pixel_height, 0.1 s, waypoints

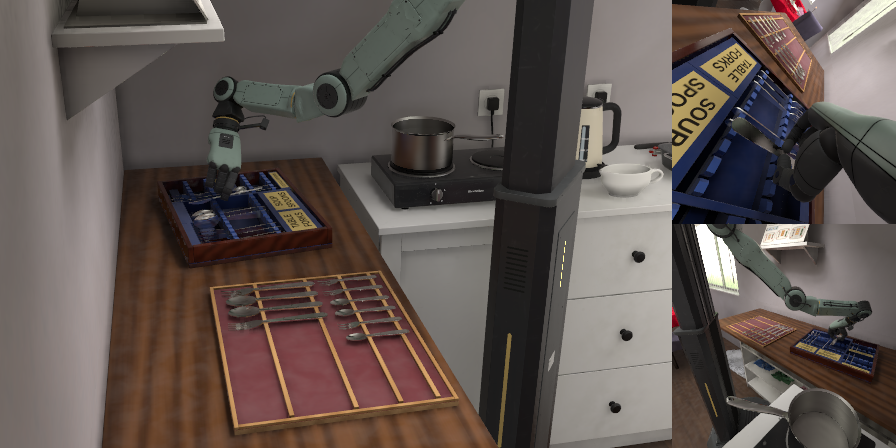R -280 739 1920, -24 97 -1, 14 3 -99, 0, tips 22 44 129, 25 68 131, 8 54 76, -13 52 68. Base. Camera 813, 0 39 92, 100 0 0

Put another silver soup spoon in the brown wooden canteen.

R221197074500500500500t501505497i500498499m500500501r500500500 B500500501
